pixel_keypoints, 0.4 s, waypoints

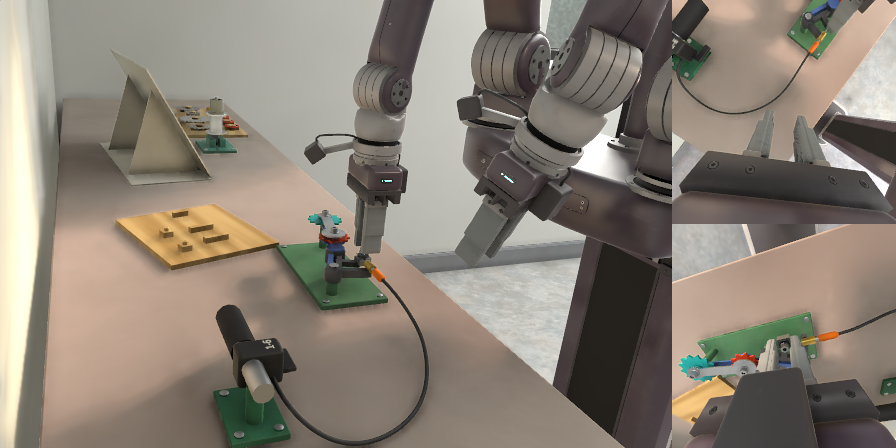R 47 26 933, -7 94 34, 29 34 -89, 20. L 161 26 709, -36 75 55, 66 -21 72, 30. Base. Camera 419, 7 -94 -34

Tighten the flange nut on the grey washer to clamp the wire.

R535408499522518498533533500 L697404500 B500500500
